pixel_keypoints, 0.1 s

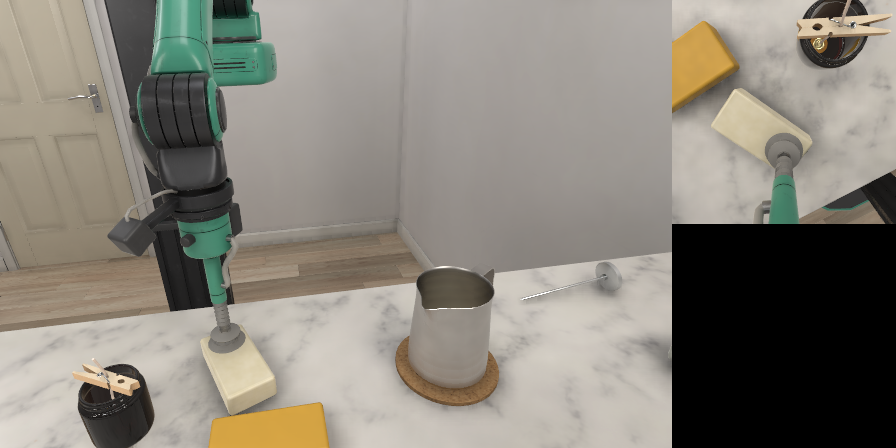R -134 143 487, 3 91 42, -95 -10 29, 0. Camera 360, -3 -91 -42

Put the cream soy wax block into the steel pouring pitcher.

R373525487397658486382655485
